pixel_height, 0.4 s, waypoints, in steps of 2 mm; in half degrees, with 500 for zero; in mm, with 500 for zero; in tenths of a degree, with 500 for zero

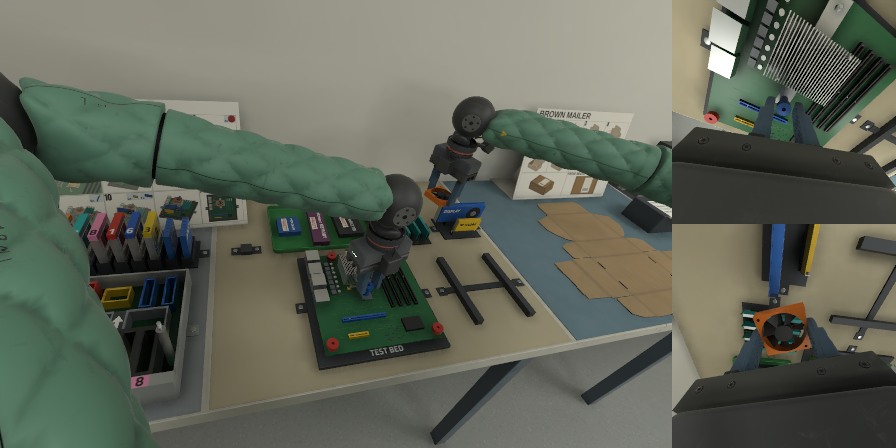R 341 447 705, 0 100 0, 56 0 -83, 59. L 137 503 427, 0 100 -1, 88 0 48, 26. Base. Camera 1380, 9 64 77, 99 -14 0

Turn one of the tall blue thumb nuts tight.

R440193467500500500494 L368284439500395501501
